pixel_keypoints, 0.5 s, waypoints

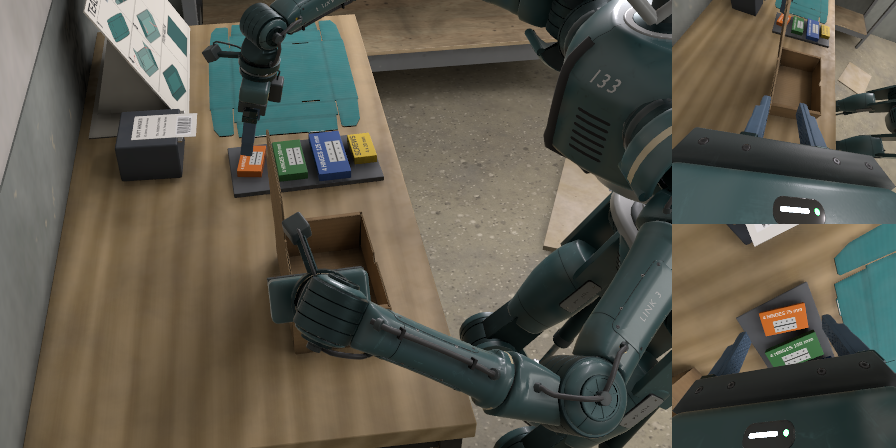R -151 -166 1586, -16 74 65, 5 -65 76, 100. L -32 73 1108, -13 -7 99, 99 -12 12, 37. Base. Camera 970, -2 -77 -64

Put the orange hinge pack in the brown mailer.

R422274500 L464598496475547493430557493 B500500500
